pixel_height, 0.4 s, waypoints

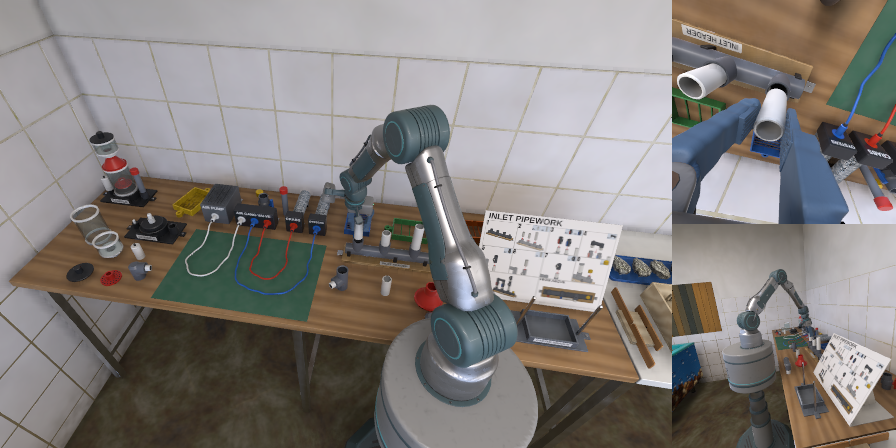R 76 880 952, 4 98 20, -99 1 16, 30. Base. Camera 1031, 1 68 74, 100 -1 0

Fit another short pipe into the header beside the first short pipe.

R354229131499500502470 B500500500
